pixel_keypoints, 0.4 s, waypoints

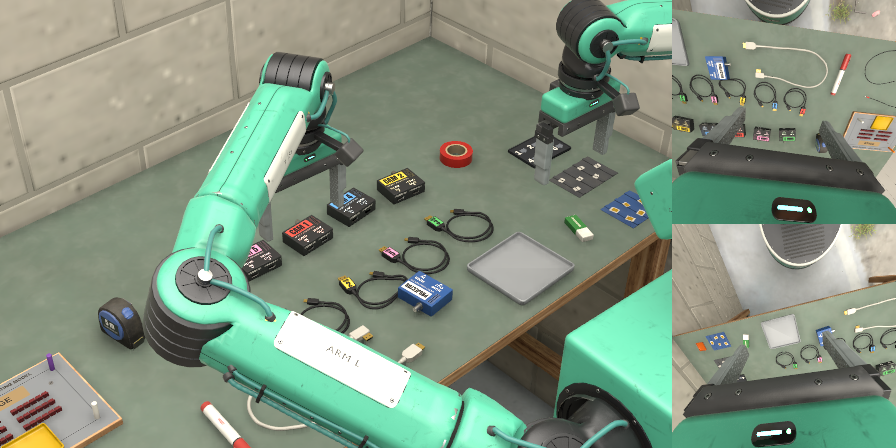R 338 -92 1580, 2 78 62, -79 39 -47, 110. L -47 -15 1516, 2 78 62, -79 39 -47, 110. Camera 1209, -2 -78 -62

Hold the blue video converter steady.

R697344513720429506651447532 L462375500
